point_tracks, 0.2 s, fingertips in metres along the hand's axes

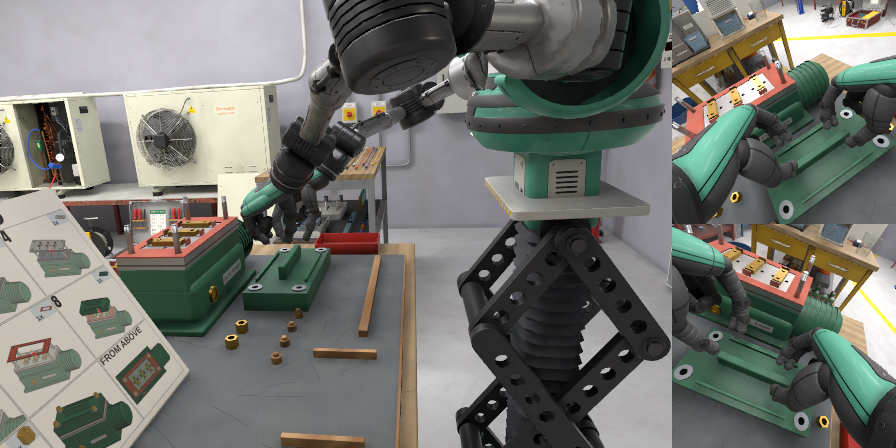R -81 22 960, 1 100 -9, -98 3 17, 28, tips 15 25 124, 24 68 125, 6 69 125, -10 40 66, -22 39 59. L -108 21 865, 14 82 55, 94 7 -34, 28, tips 15 -25 124, 24 -68 126, 6 -68 125, -10 -40 66, -21 -39 60. Base. Camera 374, -6 -96 -27
0: (294.4, 175.5, 0.970)
1: (306.4, 233.8, 0.956)
2: (283.2, 234.4, 0.964)
3 thumb: (0.015, 0.025, 0.124)
4 index: (0.024, 0.068, 0.125)
5 middle: (0.006, 0.069, 0.125)
6 ring: (-0.010, 0.040, 0.066)
7 little: (-0.022, 0.039, 0.059)
10: (261.0, 177.0, 0.798)
11: (287.7, 235.7, 0.857)
12: (264.1, 233.7, 0.873)
13 thumb: (0.015, -0.025, 0.124)
14 index: (0.024, -0.068, 0.126)
15 middle: (0.006, -0.068, 0.125)
16 ring: (-0.010, -0.040, 0.066)
17 little: (-0.021, -0.039, 0.060)
base: (0.000, 0.000, 0.000)

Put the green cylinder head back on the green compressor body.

0: (294.4, 175.3, 0.970)
1: (306.3, 233.7, 0.956)
2: (283.3, 234.3, 0.964)
3 thumb: (0.015, 0.026, 0.124)
5 middle: (0.006, 0.068, 0.125)
6 ring: (-0.010, 0.040, 0.067)
7 little: (-0.021, 0.039, 0.059)
10: (266.6, 189.4, 0.804)
11: (292.7, 244.9, 0.868)
12: (267.7, 244.3, 0.879)
15 middle: (0.006, -0.068, 0.126)
